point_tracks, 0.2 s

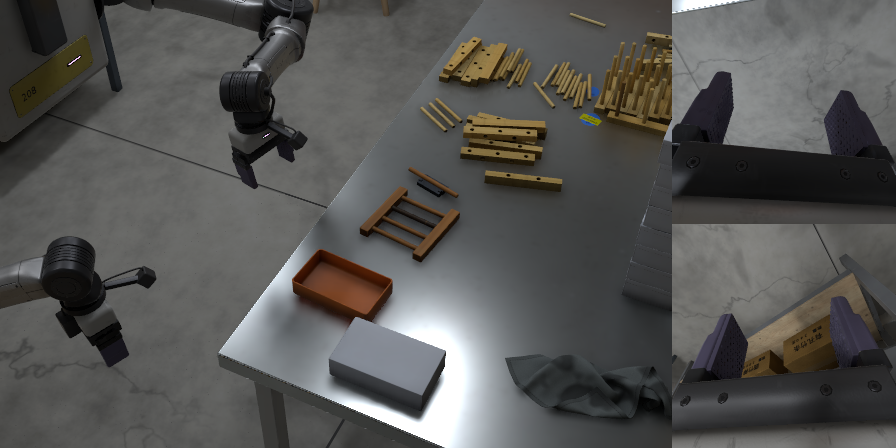R -376 188 1466, 12 70 71, 59 52 -62, 75. L -130 -109 1713, 18 72 67, -72 56 -42, 83. Base. Camera 1276, -3 -72 -70
0: (79.6, 290.8, 1.381)
1: (90.8, 321.3, 1.495)
2: (116.3, 356.3, 1.437)
10: (251.5, 114.7, 1.633)
11: (246.0, 180.2, 1.692)
12: (286.6, 151.2, 1.735)
base: (0.000, 0.000, 0.000)

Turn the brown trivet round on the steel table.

0: (94.1, 284.6, 1.388)
1: (114.1, 319.8, 1.493)
2: (129.1, 342.8, 1.453)
10: (259.6, 117.8, 1.642)
11: (273.4, 176.2, 1.708)
12: (291.1, 153.5, 1.738)
